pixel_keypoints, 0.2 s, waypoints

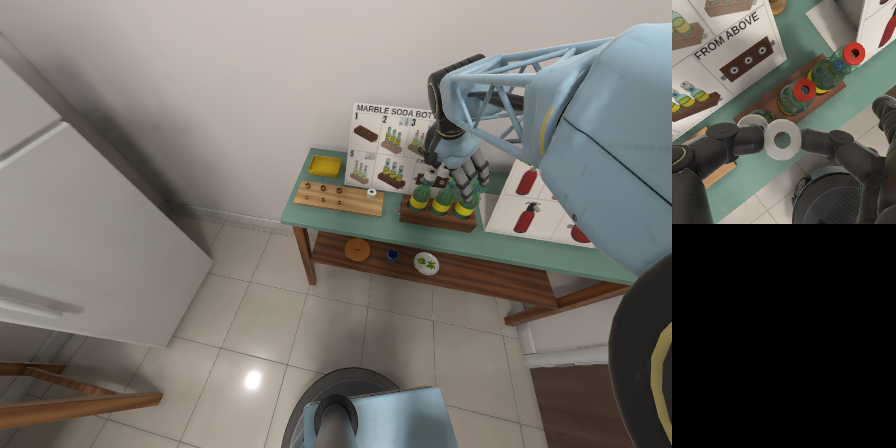R 311 -150 636, 36 31 88, 63 62 -47, 28, tips 0 -28 157, 30 94 176, 0 23 159, -30 95 177. Base. Head 83 55. Camera 675, 0 -57 -82

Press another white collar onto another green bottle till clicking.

R618391504609423498619432510t500518491i500500500m500472485r500500500 B500500500 E499500
